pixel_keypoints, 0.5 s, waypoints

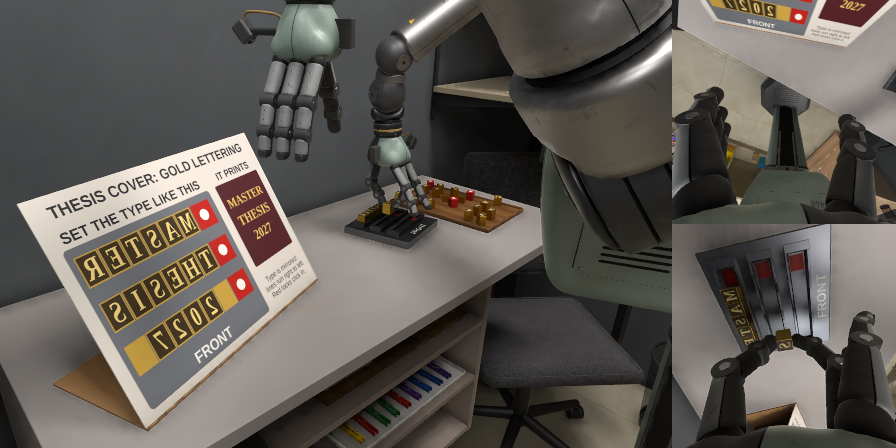R 117 -52 1117, 5 93 36, 77 19 -61, 14, tips 0 -16 144, 23 84 143, 0 15 146, -23 79 145. L -31 -114 623, -1 92 39, 38 -35 85, 126, tips 0 76 145, 23 -74 147, 0 -74 147, -23 -74 147. Base. Camera 1316, 1 -92 -39

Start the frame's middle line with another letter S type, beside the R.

R544389493541467489549470496t500514495i500505496m500479491r500500500 L474207500498345500448380501 B500500500
